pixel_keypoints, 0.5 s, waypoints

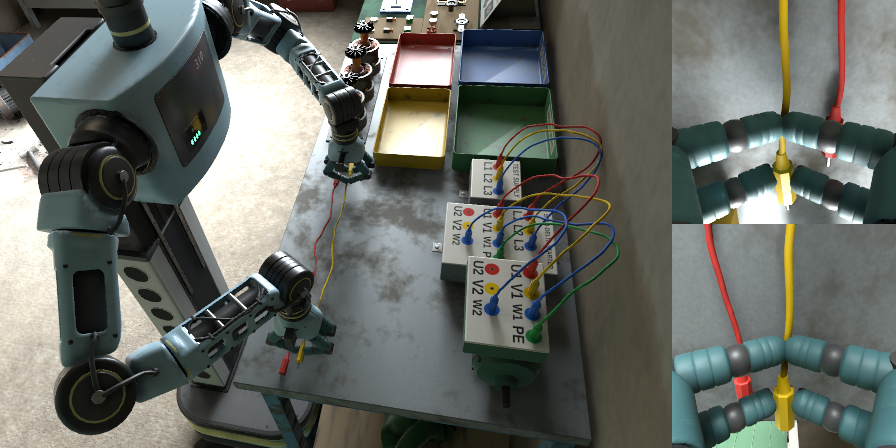R -58 232 970, 9 66 74, 97 10 -21, 0, tips 19 -5 109, 19 7 109, -19 12 108, -19 -12 108. L 34 -109 1259, 9 65 75, -97 -9 20, 0, tips 19 5 109, 19 -7 109, -19 -12 108, -19 11 107. Base. Camera 894, -9 -66 -75

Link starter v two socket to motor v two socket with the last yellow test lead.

R454599451465648460475650458t500510492i500485487m500486489r500514489 L513349471516414463524413463t500490492i500515487m500514489r500487491 B500500500
